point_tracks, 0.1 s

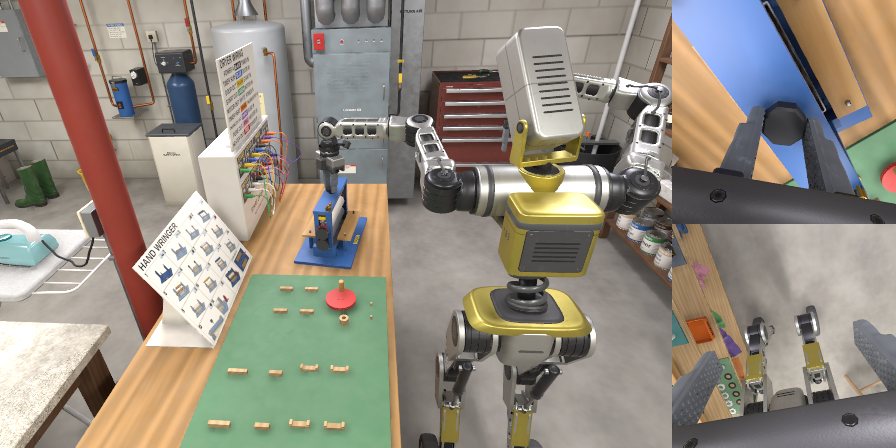R 594 -243 1307, 4 86 50, 100 1 -9, 110. L -18 -129 1435, 3 86 50, 55 41 -73, 33. Base. Camera 833, -4 -86 -50
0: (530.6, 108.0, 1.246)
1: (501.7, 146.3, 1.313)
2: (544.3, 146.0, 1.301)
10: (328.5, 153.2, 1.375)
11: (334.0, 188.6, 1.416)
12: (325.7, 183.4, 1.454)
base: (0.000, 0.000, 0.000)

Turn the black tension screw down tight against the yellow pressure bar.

0: (530.7, 108.1, 1.246)
1: (501.8, 146.3, 1.312)
2: (544.4, 146.0, 1.301)
10: (328.5, 152.9, 1.374)
11: (334.6, 189.0, 1.411)
12: (325.1, 182.6, 1.458)
